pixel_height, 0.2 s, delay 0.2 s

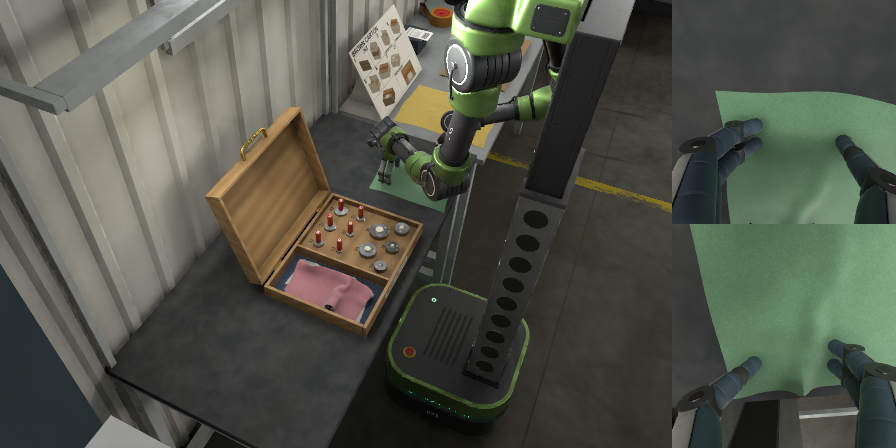R 325 1339 1425, 0 100 1, 44 -1 90, 72, tips 0 -33 146, 12 56 148, -12 55 148. L 178 1340 1500, -1 100 -2, 45 2 89, 80, tips 0 66 145, 12 -31 146, -12 -31 147. Base. Camera 1357, 0 73 69, 100 0 0

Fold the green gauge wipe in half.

R435190014498500500481t500501500i500488500m500486500 L389174014499500500475t500474501i500500501m500500499 B500500500
